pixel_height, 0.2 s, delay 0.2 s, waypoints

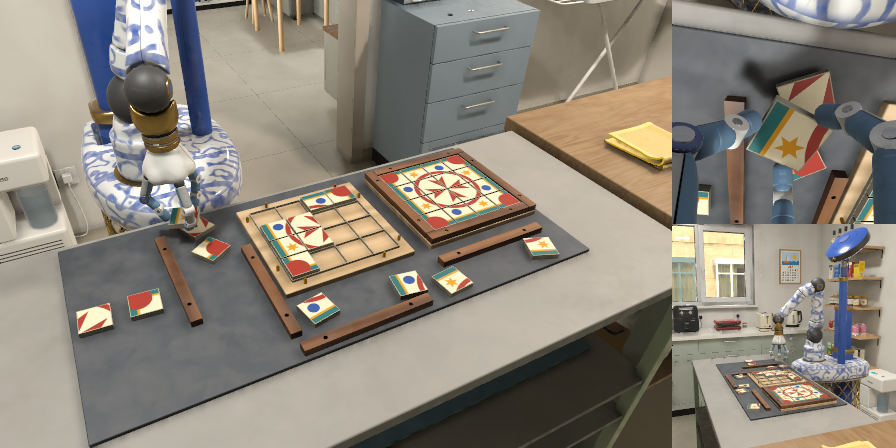R -284 612 829, 5 100 2, 99 -5 9, 51, tips 0 -28 146, 32 17 147, -32 17 147. Base. Camera 680, 1 61 79, 100 -1 0

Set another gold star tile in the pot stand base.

R242199068510577494485t500502499i491499498m510499498 B500500500
